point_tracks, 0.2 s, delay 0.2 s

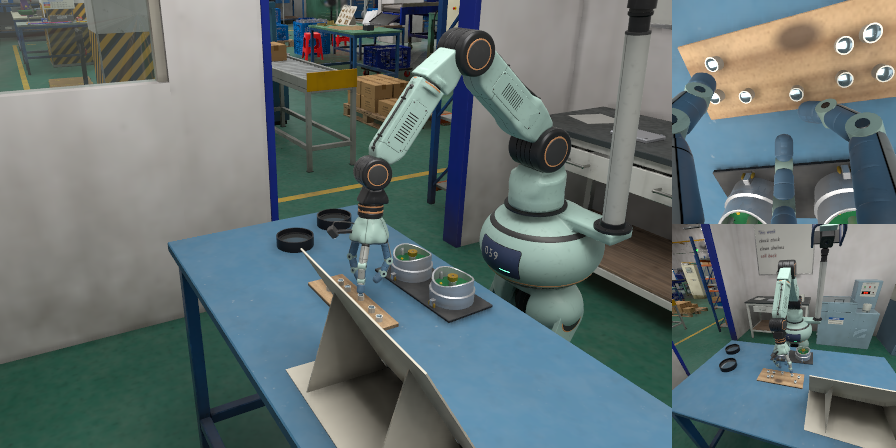R 74 127 1424, -4 97 23, 25 -22 94, 62, tips 0 -72 149, 20 11 147, -19 11 147. Base. Camera 749, 0 -92 -39
0: (368.6, 227.5, 1.396)
1: (362.6, 281.8, 1.385)
2: (369.4, 271.4, 1.462)
3: (0.000, -0.072, 0.149)
4: (0.020, 0.011, 0.147)
5: (-0.019, 0.011, 0.147)
base: (0.000, 0.000, 0.000)

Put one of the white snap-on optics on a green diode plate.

0: (365.9, 230.8, 1.398)
1: (359.6, 285.4, 1.385)
2: (367.0, 274.3, 1.467)
3: (0.000, -0.079, 0.147)
4: (0.020, 0.012, 0.147)
